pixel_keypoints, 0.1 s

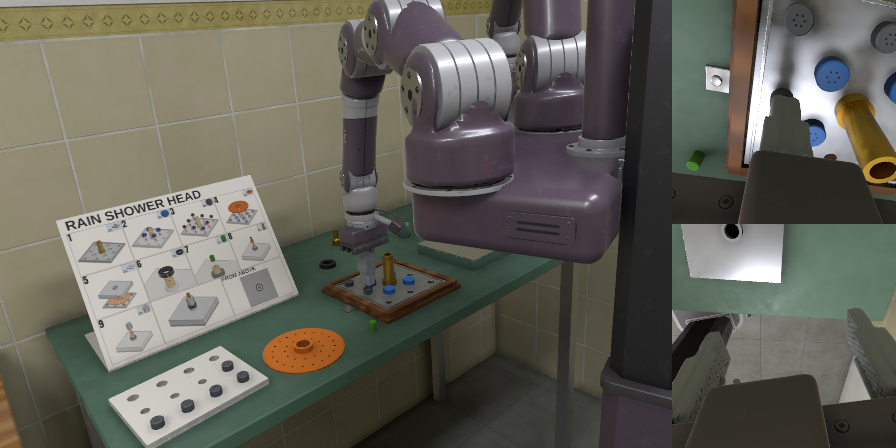R 404 -244 1263, 9 95 31, 61 -30 74, 94. L 68 116 1118, 10 95 30, 78 -26 56, 0. Base. Camera 510, -10 -95 -31

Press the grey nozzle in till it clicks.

R665272500 L526504502 B500500500
